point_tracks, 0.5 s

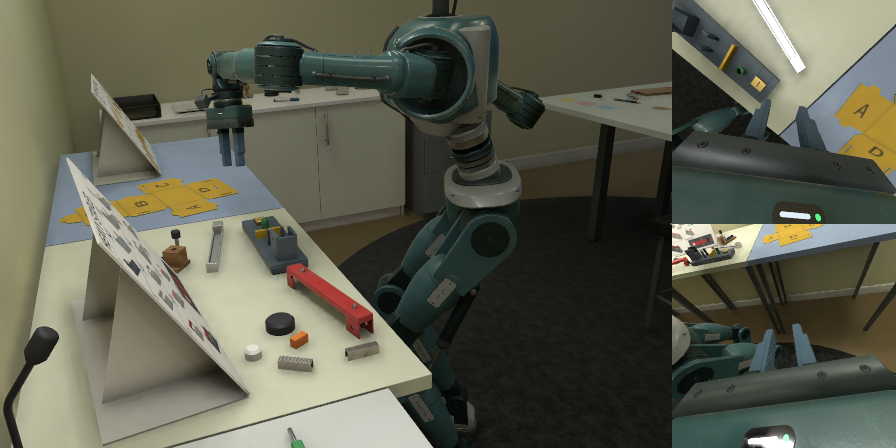R 258 -328 1868, -74 63 -24, -52 -30 80, 25. L -231 -142 1379, 6 98 18, -74 -7 67, 36. Base. Camera 524, -4 -93 -37
0: (447.0, 92.4, 1.896)
1: (424.4, 116.5, 1.850)
2: (415.2, 114.2, 1.886)
10: (227.3, 105.8, 1.357)
11: (224.7, 159.9, 1.398)
12: (240.3, 160.0, 1.360)
base: (0.000, 0.000, 0.000)

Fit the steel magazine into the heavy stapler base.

0: (447.0, 92.4, 1.896)
1: (424.4, 116.6, 1.850)
2: (415.2, 114.2, 1.886)
10: (219.5, 130.8, 1.331)
11: (213.6, 186.6, 1.353)
12: (235.4, 185.3, 1.332)
